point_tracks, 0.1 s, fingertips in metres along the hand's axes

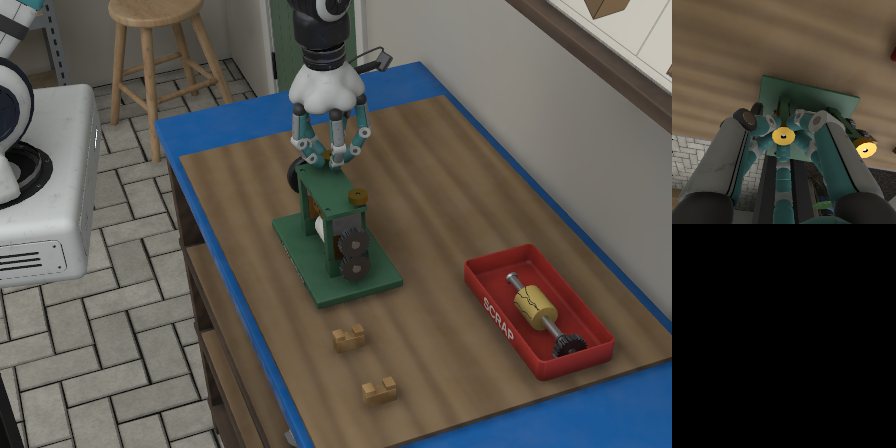R -7 -103 1580, 6 81 58, -37 56 -74, 23, tips 0 -20 146, 18 -6 146, 11 16 147, -12 16 147, -19 -6 146. Base. Camera 986, -6 -81 -58
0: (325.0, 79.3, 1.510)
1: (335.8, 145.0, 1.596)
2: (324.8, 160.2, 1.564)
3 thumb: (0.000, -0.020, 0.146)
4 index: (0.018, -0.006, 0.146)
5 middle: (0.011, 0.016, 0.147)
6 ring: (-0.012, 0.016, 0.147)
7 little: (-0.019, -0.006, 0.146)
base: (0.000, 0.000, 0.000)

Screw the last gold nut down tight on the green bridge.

0: (324.7, 79.1, 1.511)
1: (338.2, 145.2, 1.595)
2: (321.8, 159.6, 1.566)
5 middle: (0.011, 0.017, 0.147)
6 ring: (-0.012, 0.016, 0.146)
7 little: (-0.020, -0.007, 0.146)
